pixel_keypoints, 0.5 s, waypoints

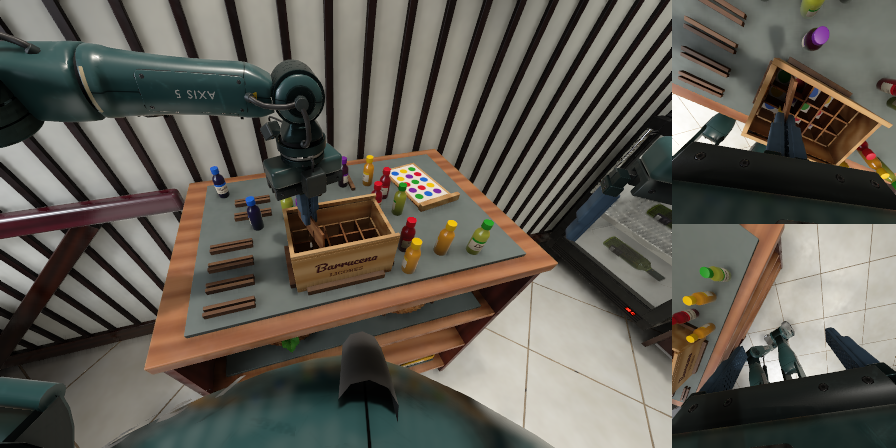R 361 29 304, 0 71 71, 86 35 -36, 110. L -49 -14 460, 0 71 70, 87 -34 35, 2. Base. Head 5 45. Camera 467, 0 -71 -71

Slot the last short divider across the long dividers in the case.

R887402500 L469431568479507551470510561 B500500500 E499500
